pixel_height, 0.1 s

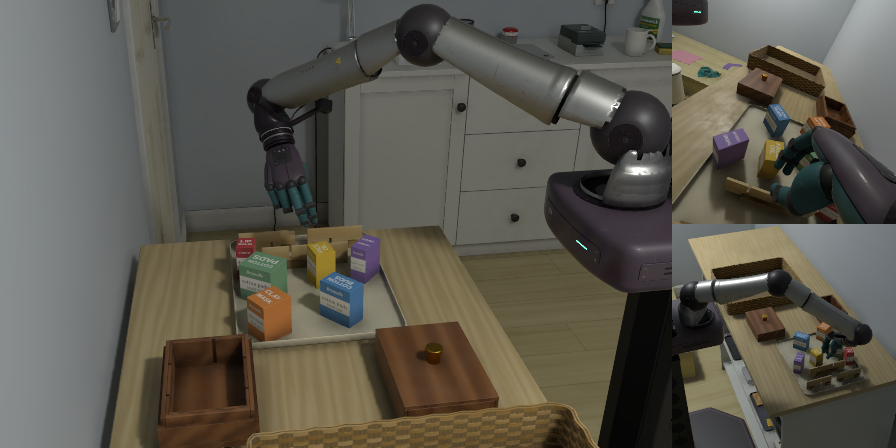R -48 616 1273, 29 95 -7, 6 -9 -99, 16, tips 15 31 124, 23 62 125, 6 63 125, -10 40 66, -22 39 60. Base. Camera 725, 0 45 90, 100 0 0

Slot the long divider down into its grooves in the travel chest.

R301216107507489506499t500500500i500500500m500500500r500500500l500500500
